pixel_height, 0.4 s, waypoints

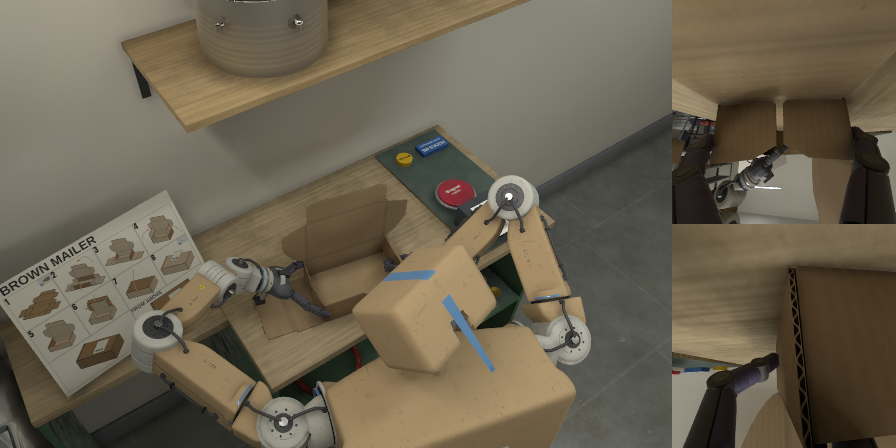R 157 1231 958, -41 60 69, -89 -8 -46, 3, tips 0 -12 142, 0 8 142. L -45 1224 864, 76 58 28, -34 0 94, 126, tips 0 79 143, 0 -85 139. Base. Camera 1269, 0 75 66, 100 0 0

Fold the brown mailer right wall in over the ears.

R392261022505515488497t500510497i500484493 L315287044500500500500t500495502i500506503 B500500500
